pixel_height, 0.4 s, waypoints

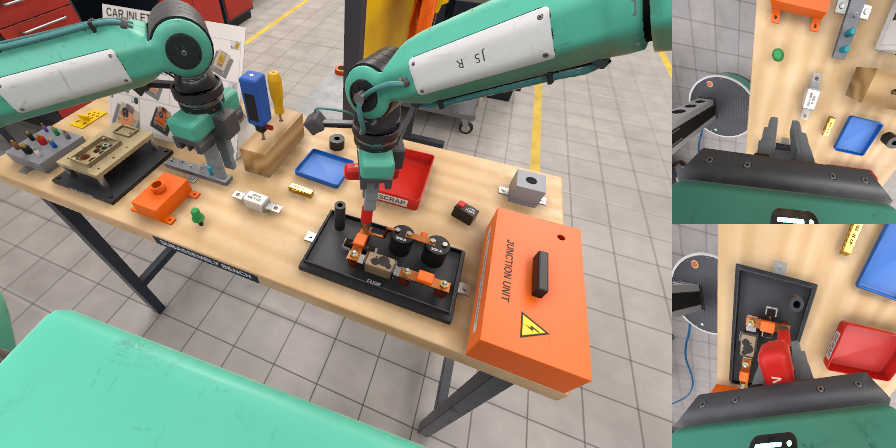R 59 415 404, 1 100 -1, -1 1 100, 21. L -195 376 441, 0 100 0, 38 0 92, 18. Base. Camera 546, 0 77 64, 100 0 0

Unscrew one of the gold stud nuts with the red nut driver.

R368200122500500500479 L224166169 B500500500
